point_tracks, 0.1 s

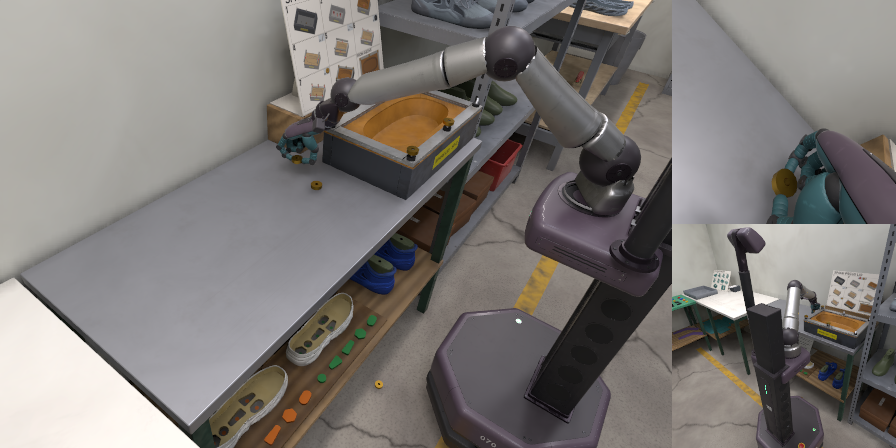R -101 -161 1198, -7 76 64, -94 -27 22, 14, tips 17 26 106, 17 66 108, 7 44 66, -10 40 59, -21 40 54. Base. Camera 1509, 7 -77 -64
0: (297.4, 119.9, 1.121)
1: (302.5, 163.1, 1.194)
2: (290.7, 159.9, 1.202)
3: (0.017, 0.026, 0.106)
4: (0.017, 0.066, 0.108)
5: (0.007, 0.044, 0.066)
6: (-0.010, 0.040, 0.059)
7: (-0.021, 0.040, 0.054)
base: (0.000, 0.000, 0.000)

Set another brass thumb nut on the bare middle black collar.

0: (307.5, 95.3, 1.104)
1: (309.6, 140.1, 1.178)
2: (302.5, 138.3, 1.183)
3: (0.017, 0.028, 0.105)
4: (0.018, 0.062, 0.106)
5: (0.007, 0.044, 0.065)
6: (-0.010, 0.041, 0.058)
7: (-0.021, 0.040, 0.053)
